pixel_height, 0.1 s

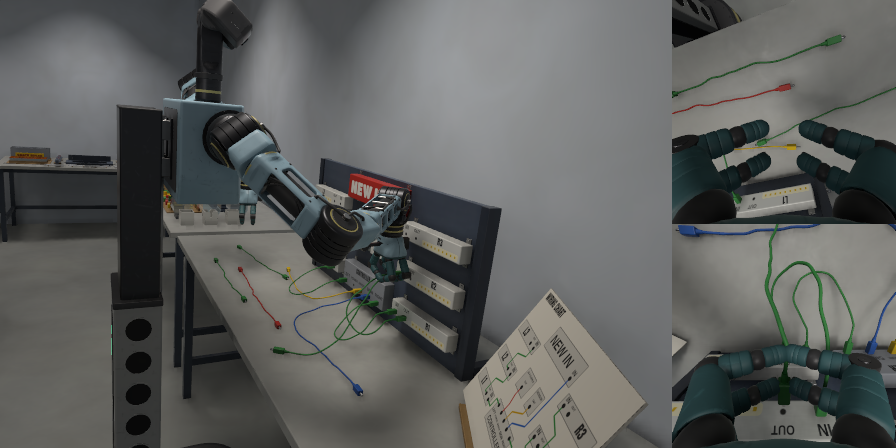R 170 415 1165, 5 100 2, -44 0 90, 0, tips 19 -3 107, 19 7 108, -19 11 108, -19 -11 108. L -278 417 1665, 3 100 0, -15 1 99, 24, tips 19 20 109, 19 -20 109, -19 -20 109, -19 20 109. Base. Camera 589, 2 22 97, 100 -9 0

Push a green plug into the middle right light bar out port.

R386285171501500499500t500513487i500479477m500479479r500521479 L246225172500500500499t500500500i500500500m500499500r500501500 B500500500
